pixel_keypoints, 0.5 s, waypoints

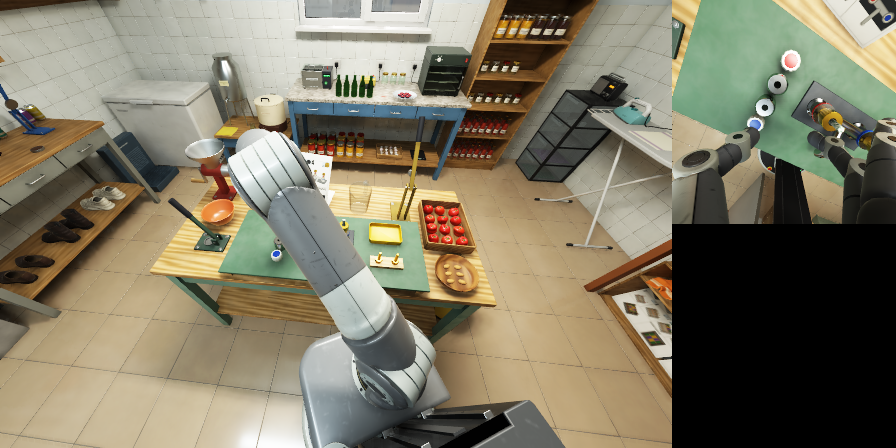R -212 -35 894, 3 64 76, 93 -30 21, 64, tips 0 -45 176, 30 120 161, 0 43 178, -30 125 157. Base. Head -19 49. Camera 897, 0 -66 -75

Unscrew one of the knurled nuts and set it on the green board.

R454447521452474548468489482t500499500i500503497m500500500r500501500 B500500500 E500500
